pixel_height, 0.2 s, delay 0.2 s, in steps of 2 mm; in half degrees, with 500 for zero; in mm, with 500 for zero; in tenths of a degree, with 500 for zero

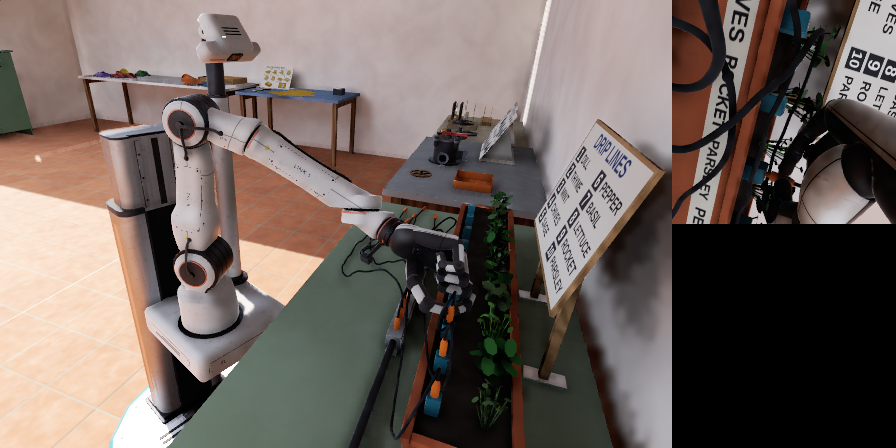R 232 461 598, 13 40 -91, 99 -2 13, 0, tips 25 53 154, 27 79 157, 9 64 89, -14 61 79, -31 59 72. Base. Camera 1420, 1 43 90, 100 -3 0

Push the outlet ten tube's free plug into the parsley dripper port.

R450317475501479500500t503515492i502485492m500500500r500500499l501500501 B500500500
